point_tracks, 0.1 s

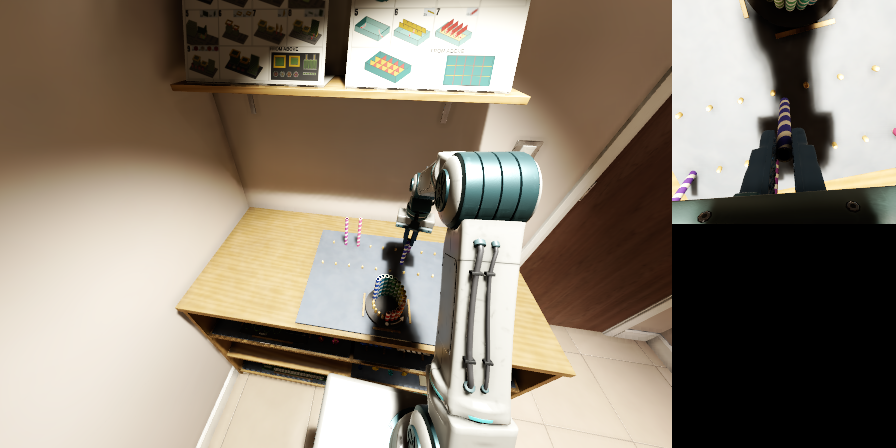R 253 60 780, 0 74 67, -95 -20 23, 12. Base. Camera 1549, 0 -75 -66
0: (415.7, 213.6, 0.699)
1: (412.4, 241.3, 0.776)
2: (402.8, 239.2, 0.783)
base: (0.000, 0.000, 0.000)

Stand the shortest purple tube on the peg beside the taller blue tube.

0: (402.4, 220.3, 0.679)
1: (399.9, 248.0, 0.755)
2: (390.9, 246.0, 0.762)
base: (0.000, 0.000, -0.001)
